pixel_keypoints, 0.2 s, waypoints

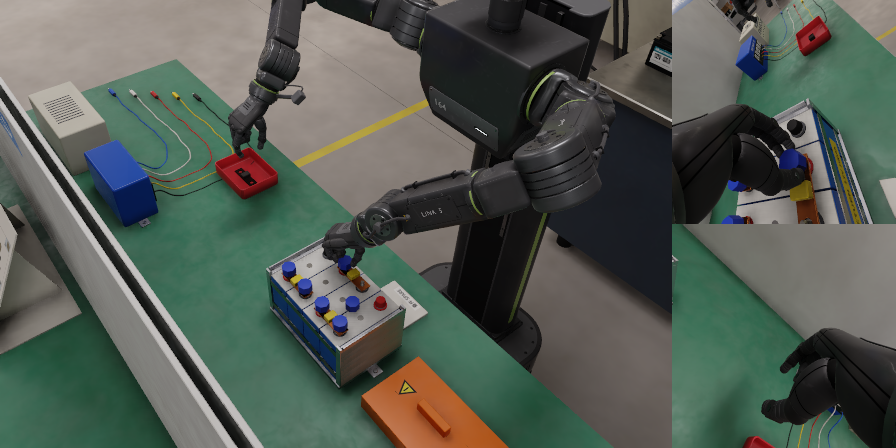R -186 -162 1351, 0 71 70, -79 43 -43, 22, tips 12 15 105, 13 63 105, 5 36 62, -8 34 55, -18 33 50. L 18 68 1208, 0 72 69, 85 37 -39, 20, tips 14 -22 105, 20 -54 105, 5 -55 105, -8 -35 48, -18 -35 43. Base. Camera 1055, 0 -71 -71

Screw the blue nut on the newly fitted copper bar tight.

R409319499423382500405394498t500500500i500500500m500500500l501500499 L509485498513558500505547498t498485496i500505498m500504498r500499499l500499499 B500500500
